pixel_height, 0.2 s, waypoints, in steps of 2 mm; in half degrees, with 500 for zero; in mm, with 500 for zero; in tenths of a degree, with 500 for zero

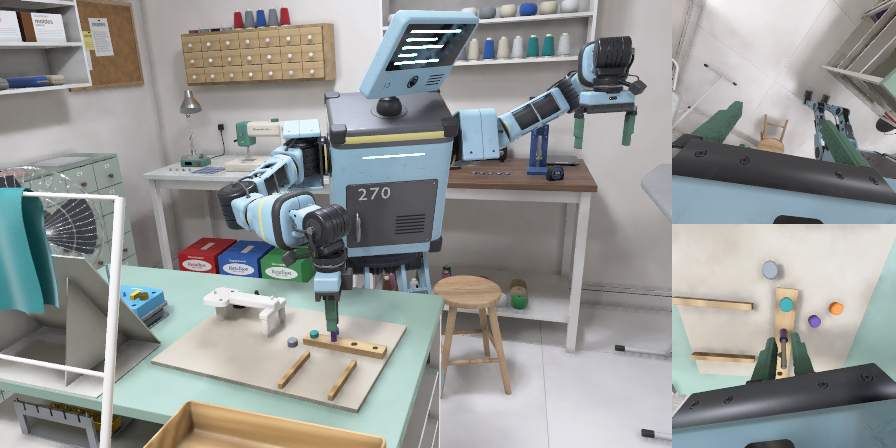R -34 513 933, 0 100 1, 10 -1 100, 20. L 639 234 1254, 0 100 0, -100 0 -7, 110. Base. Camera 1460, -2 31 95, 100 5 0

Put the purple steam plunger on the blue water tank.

R332321473499500500480 L601141613
